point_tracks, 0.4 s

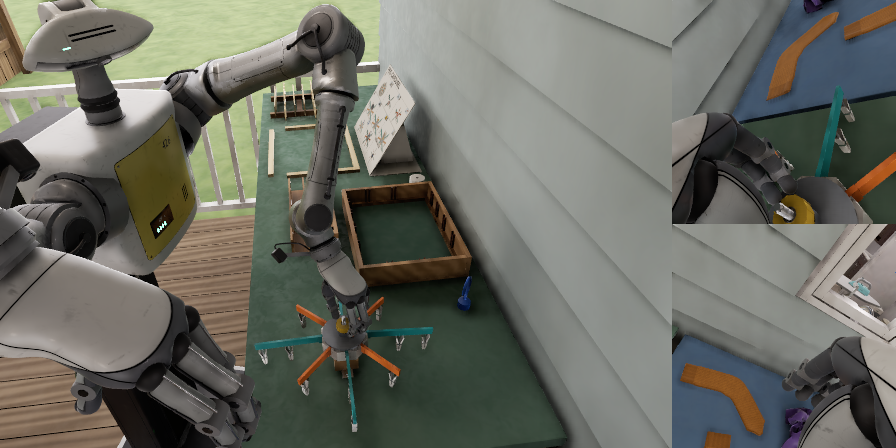R -127 133 342, 4 80 60, 98 7 -16, 104, tips 9 -10 133, 25 112 135, 7 113 135, -11 113 131. L 17 202 947, 4 80 60, -69 -41 60, 40, tips 14 -23 134, 25 -79 136, 7 -79 135, -11 -44 70. Base. Camera 852, -4 -80 -59
0: (112.5, 284.7, 0.271)
1: (90.8, 389.4, 0.352)
2: (243.6, 411.6, 0.332)
3: (0.009, -0.010, 0.133)
4: (0.025, 0.112, 0.135)
5: (0.007, 0.113, 0.135)
6: (-0.011, 0.113, 0.131)
10: (341.7, 278.3, 0.876)
11: (333.3, 312.8, 0.965)
12: (353.5, 328.5, 0.929)
13: (0.014, -0.023, 0.134)
14: (0.025, -0.079, 0.136)
15: (0.007, -0.079, 0.135)
16: (-0.011, -0.044, 0.070)
base: (0.000, 0.000, 0.000)

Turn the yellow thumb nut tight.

0: (112.2, 284.9, 0.271)
1: (90.8, 389.4, 0.352)
2: (243.5, 411.6, 0.332)
10: (341.2, 278.8, 0.874)
11: (329.2, 317.4, 0.955)
12: (356.8, 324.3, 0.937)
16: (-0.011, -0.044, 0.071)
